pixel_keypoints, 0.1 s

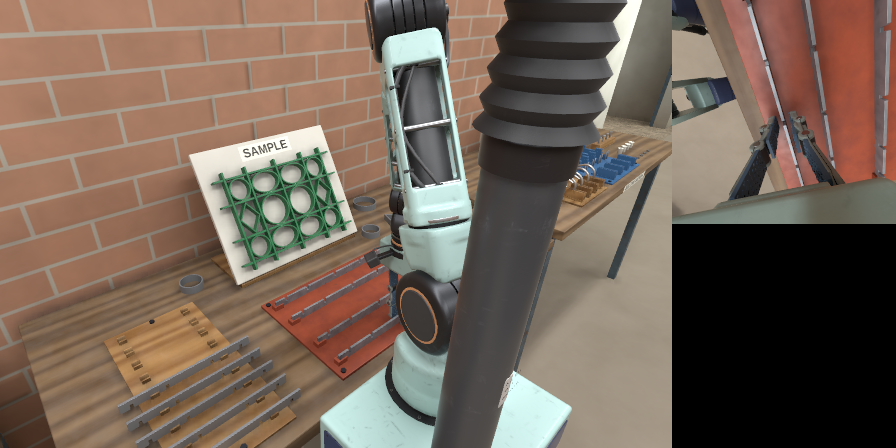R 143 197 929, 0 87 49, -67 -36 65, 21. Base. Camera 650, 0 -88 -48

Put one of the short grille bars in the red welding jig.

R567561497 B500500500
